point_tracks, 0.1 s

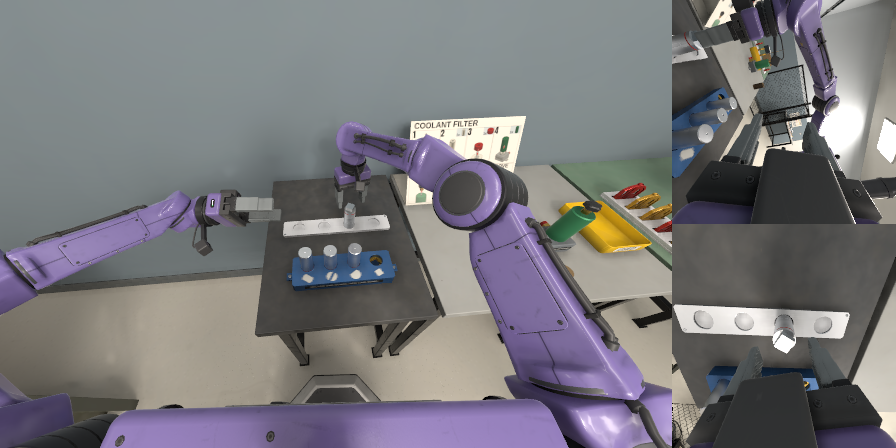R 47 -76 717, 0 63 77, 95 -25 20, 66. L -144 -31 503, 100 -2 1, 1 -27 -96, 60. Camera 637, 0 -64 -77
0: (351.8, 168.4, 0.624)
1: (336.9, 202.3, 0.708)
2: (362.1, 196.1, 0.726)
10: (217.2, 210.2, 0.501)
11: (265.9, 203.0, 0.464)
12: (275.4, 214.9, 0.541)

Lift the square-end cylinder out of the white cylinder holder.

0: (351.7, 168.2, 0.625)
1: (336.9, 202.1, 0.709)
2: (362.0, 196.0, 0.727)
10: (217.3, 210.1, 0.501)
11: (265.9, 203.0, 0.464)
12: (275.5, 214.9, 0.541)
